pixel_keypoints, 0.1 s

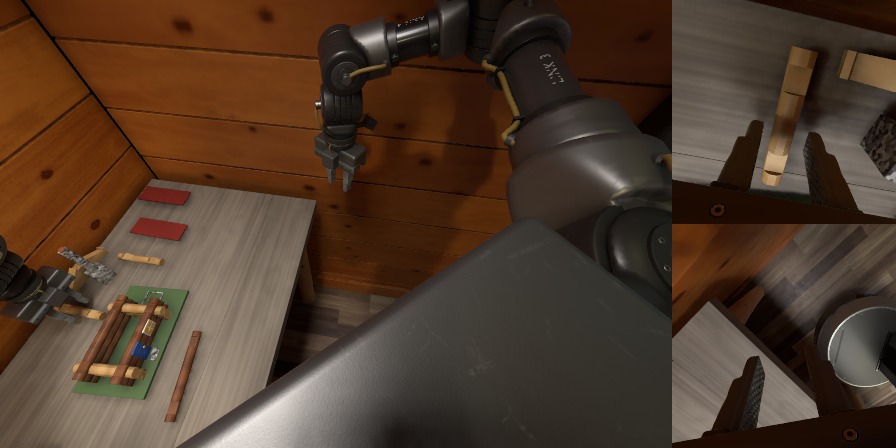R 9 -105 676, 0 58 82, 78 51 -36, 36. L -641 207 666, -1 58 81, 18 -80 57, 36. Base. Camera 1500, 0 -57 -82

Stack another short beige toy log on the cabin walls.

R503377501 L202600524253611520237643521 B500500500
